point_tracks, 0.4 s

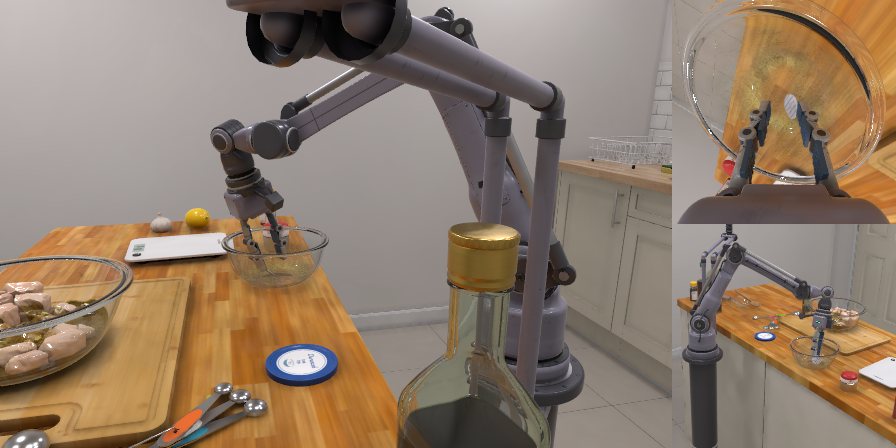R -126 59 967, 24 88 41, -76 44 -49, 36. Camera 352, 0 -97 -25
0: (249.4, 197.4, 0.917)
1: (280.8, 247.3, 0.981)
2: (256.7, 261.0, 0.953)

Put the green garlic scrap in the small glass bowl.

0: (243.4, 159.5, 0.848)
1: (273.9, 217.6, 0.912)
2: (248.5, 230.5, 0.880)
